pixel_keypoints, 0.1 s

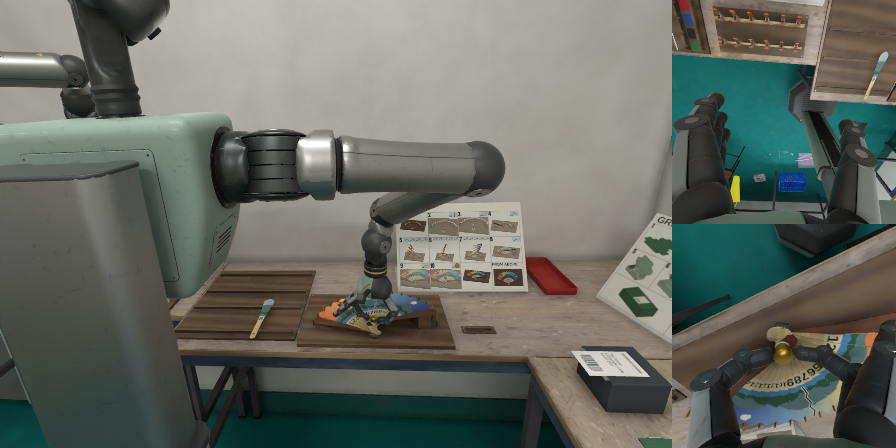R 102 263 1000, 0 94 35, -91 -14 39, 21, tips 0 -20 129, 23 101 130, 0 19 131, -23 102 130. L -647 -97 1021, 5 94 32, 99 -2 -11, 126, tips 0 76 145, 23 -74 147, 0 -74 147, -23 -74 147. Base. Camera 632, -5 -94 -33

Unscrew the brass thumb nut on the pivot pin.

R538586498540648495532639504t500501500i500500500m500499500r500500500 L256381500291445500243447500 B500500500
